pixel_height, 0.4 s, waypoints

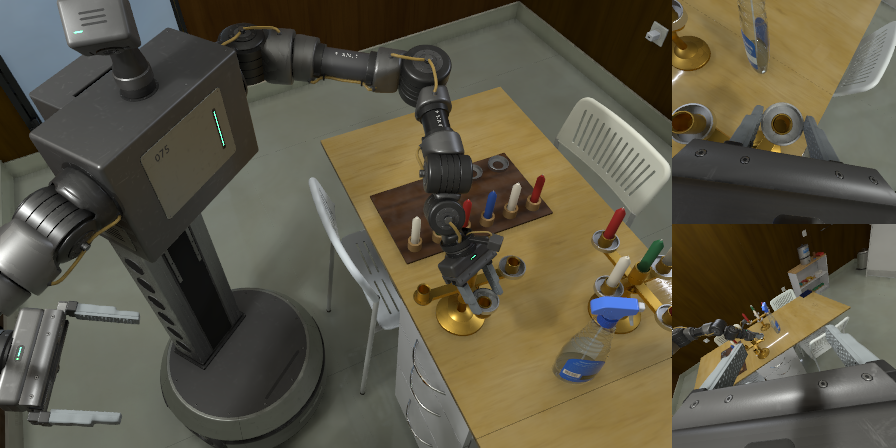R -297 616 283, 95 30 3, -2 16 -99, 110. L 248 1007 589, 42 77 -48, -75 0 -66, 57. Camera 1195, -5 78 62, 100 6 0

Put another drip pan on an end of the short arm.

R119365579500500500500 L485299181499500500490
